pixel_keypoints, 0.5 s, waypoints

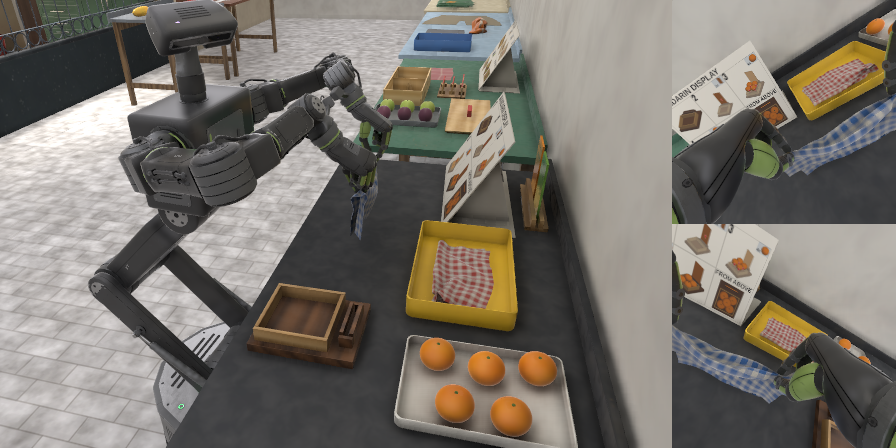R 58 -82 1163, 7 76 65, 97 10 -23, 0, tips 16 38 124, 17 54 125, 6 44 64, -10 43 57, -21 41 51. L 102 -175 1322, -2 93 36, -97 -10 21, 0, tips 16 -37 123, 17 -50 123, 7 -45 63, -10 -43 56, -22 -42 51. Base. Camera 711, -2 -86 -51

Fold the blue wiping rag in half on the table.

R521353481t500505499i501494498m500500500r500500500l500500500 L540308485534379485541380485t500487495i502510496m500500500r500500500l500500500 B500500500
